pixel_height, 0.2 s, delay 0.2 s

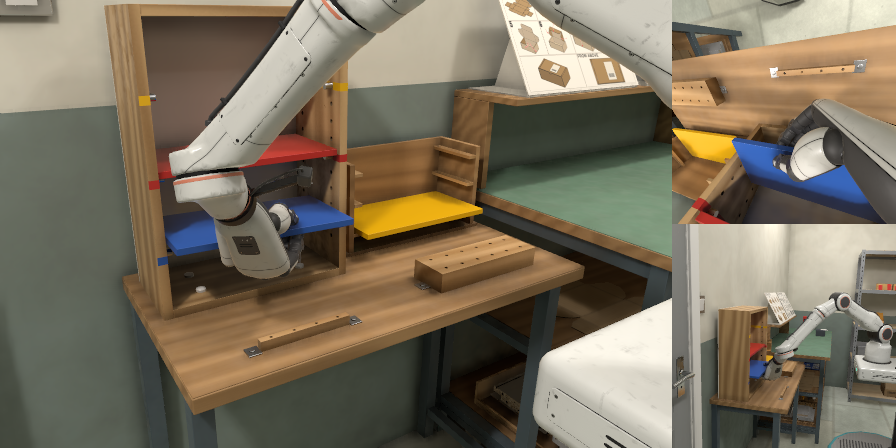R -76 346 915, 22 12 97, 6 99 -13, 5, tips 21 53 177, 30 81 178, 6 79 178, -18 77 172, -38 76 155. Base. Camera 480, 0 35 94, 100 0 0

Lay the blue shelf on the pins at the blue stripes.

R278222128502499499495t508543479i499480492m501489495r501492497l500500500 B500500500
